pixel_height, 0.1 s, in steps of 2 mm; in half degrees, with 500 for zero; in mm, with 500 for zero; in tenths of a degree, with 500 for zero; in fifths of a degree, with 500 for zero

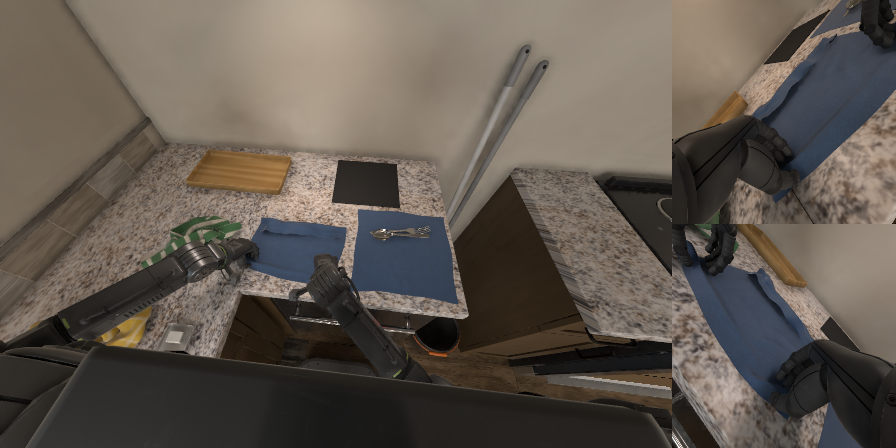R -41 616 261, 0 100 2, -14 -2 99, 15, tips 13 26 103, 18 54 105, 3 54 105, -11 56 102, -24 58 92. L -255 615 307, 1 100 2, -37 3 -93, 19, tips 13 -24 104, 17 -55 106, 3 -55 106, -11 -56 102, -23 -58 92. Base. Head 6 54. Camera 1541, 0 81 58, 100 0 0

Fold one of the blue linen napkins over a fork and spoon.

R321274461500500500488t502513496i499494498m500498499r500494500l500494500 L251260461501500500481t502480494i500511497m500506498r500505500l500505500 B500500500
